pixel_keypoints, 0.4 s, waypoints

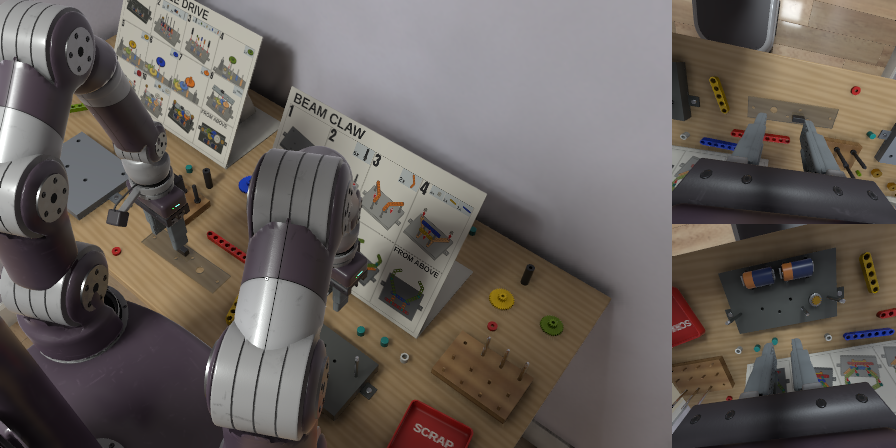R -5 117 1042, -1 63 78, -77 -50 40, 22. L -297 16 1140, 0 64 77, -77 -49 40, 45. Base. Camera 1029, 0 -63 -78

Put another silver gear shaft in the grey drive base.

R609565491609639492588618492 L319444500322499500346526500
